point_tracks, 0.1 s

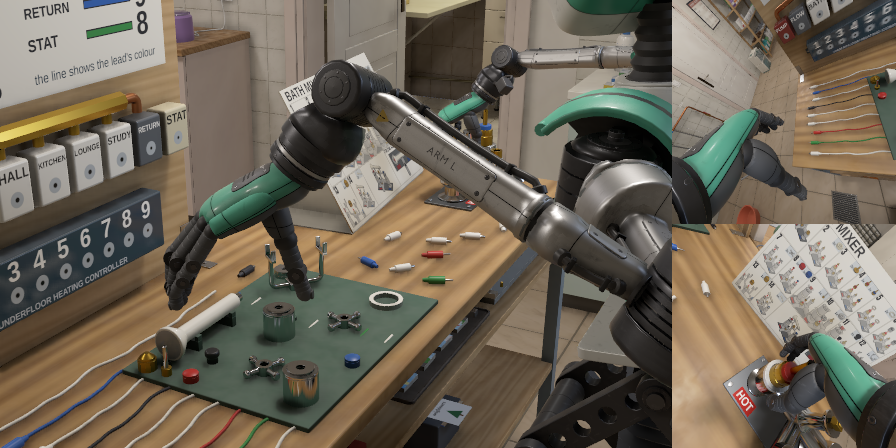R 244 -138 1867, 2 93 37, -100 -1 8, 63, tips 15 8 125, 24 86 125, 6 85 125, -10 41 63, -22 40 57. L -89 62 872, 0 93 37, 100 1 -1, 96, tips 15 12 123, 21 -106 124, 4 -106 125, -13 -107 122, -28 -104 102. Base. Camera 648, 0 -93 -36
0: (455.2, 99.0, 1.822)
1: (473.6, 156.1, 1.863)
2: (433.1, 155.9, 1.870)
3: (0.015, 0.008, 0.125)
4: (0.024, 0.086, 0.125)
5: (0.006, 0.085, 0.125)
6: (-0.010, 0.041, 0.063)
7: (-0.022, 0.040, 0.057)
10: (237.7, 169.2, 0.828)
11: (302.4, 288.3, 0.871)
12: (182.1, 287.2, 0.873)
13: (0.015, 0.012, 0.123)
14: (0.021, -0.106, 0.124)
15: (0.004, -0.106, 0.125)
16: (-0.013, -0.107, 0.122)
17: (-0.028, -0.104, 0.102)
base: (0.000, 0.000, 0.000)

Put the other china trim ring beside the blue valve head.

0: (455.6, 89.4, 1.815)
1: (474.2, 146.9, 1.856)
2: (433.3, 146.7, 1.863)
3: (0.015, 0.007, 0.125)
5: (0.006, 0.086, 0.125)
6: (-0.010, 0.040, 0.065)
10: (237.5, 169.3, 0.828)
11: (302.2, 288.4, 0.871)
12: (181.9, 287.3, 0.873)
